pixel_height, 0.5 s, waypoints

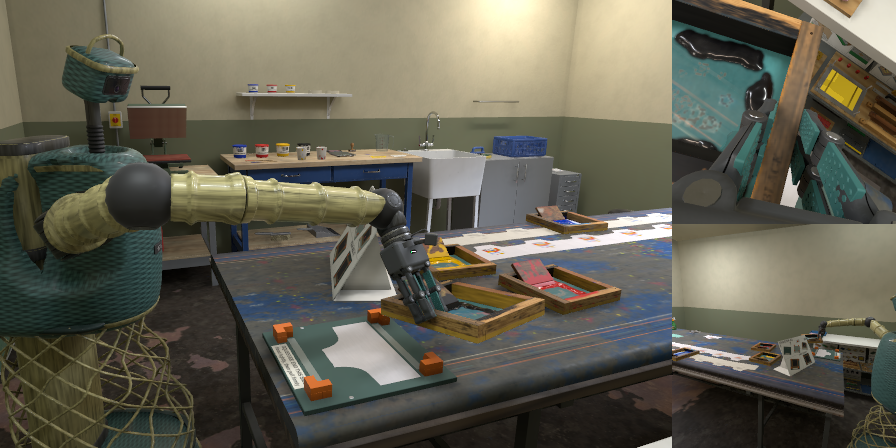R 192 428 947, 39 80 -47, -75 -2 -66, 25. Base. Camera 597, 0 26 97, 100 -1 0

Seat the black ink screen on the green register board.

R411323158501452499490 B500500501
